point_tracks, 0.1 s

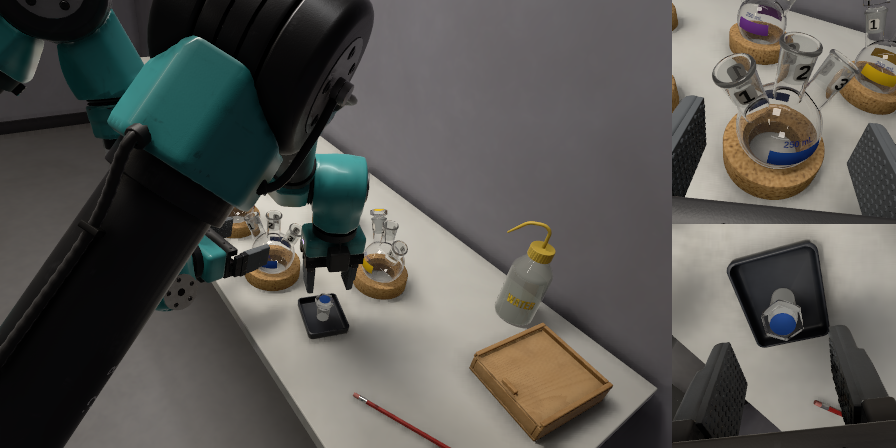R -14 94 777, -10 81 57, 97 -6 25, 56. L -166 31 817, 66 -22 72, 72 46 -52, 94. Camera 625, 10 -81 -58
0: (334.3, 220.5, 0.708)
1: (305.0, 280.0, 0.768)
2: (348.4, 276.1, 0.787)
10: (181.7, 258.9, 0.730)
11: (262.5, 256.3, 0.787)
12: (223.1, 225.8, 0.846)

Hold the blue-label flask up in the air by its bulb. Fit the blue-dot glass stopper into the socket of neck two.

0: (334.3, 220.1, 0.708)
1: (305.0, 279.6, 0.767)
2: (348.4, 275.8, 0.787)
10: (181.4, 258.7, 0.730)
11: (262.3, 256.3, 0.787)
12: (223.0, 225.7, 0.846)
